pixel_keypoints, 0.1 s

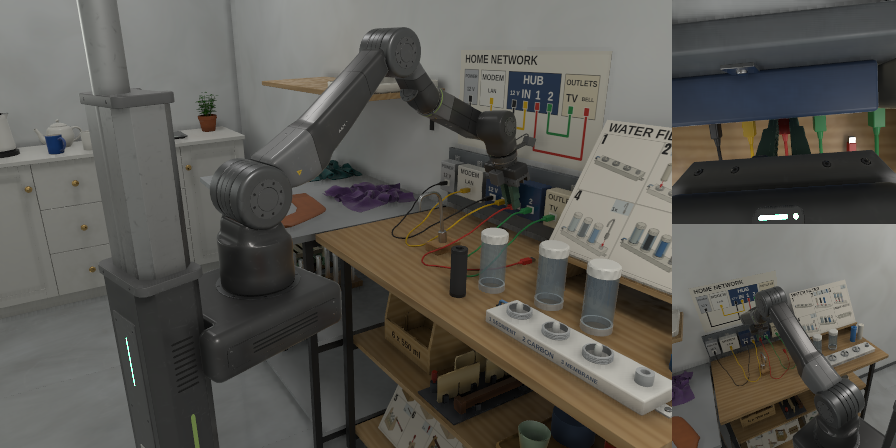R 472 -56 1441, 31 84 45, 47 27 -84, 14. Base. Camera 1344, -3 -94 -33

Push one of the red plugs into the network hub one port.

R666408500667464504681471495
